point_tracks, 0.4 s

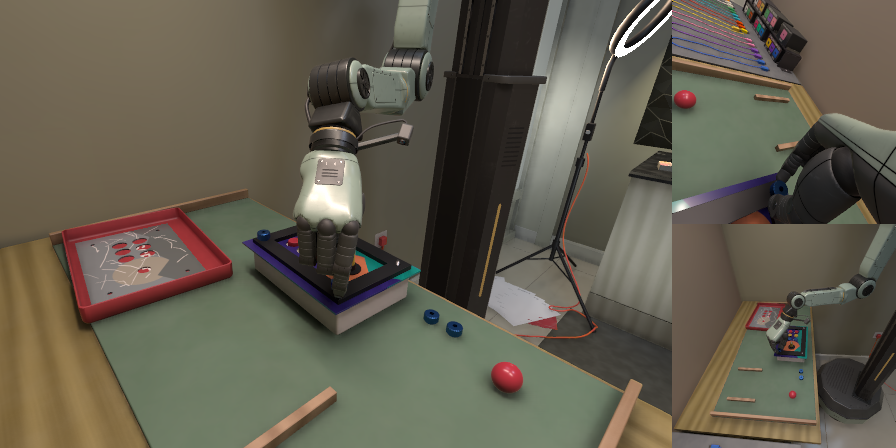R 5 72 502, -2 91 41, -11 40 -91, 6, tips 19 38 148, 22 73 150, 8 52 77, -13 50 69. Base. Camera 1166, 3 -91 -41
0: (341.0, 191.9, 0.453)
1: (339.6, 271.6, 0.513)
2: (337.6, 281.8, 0.490)
3: (0.019, 0.038, 0.148)
4: (0.022, 0.073, 0.150)
5: (0.008, 0.052, 0.077)
6: (-0.013, 0.050, 0.069)
base: (0.000, 0.000, 0.000)

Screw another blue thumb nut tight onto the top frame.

0: (341.1, 191.9, 0.453)
1: (342.1, 273.0, 0.510)
2: (334.5, 279.8, 0.495)
3: (0.022, 0.049, 0.145)
4: (0.023, 0.060, 0.146)
5: (0.008, 0.053, 0.076)
6: (-0.013, 0.050, 0.068)
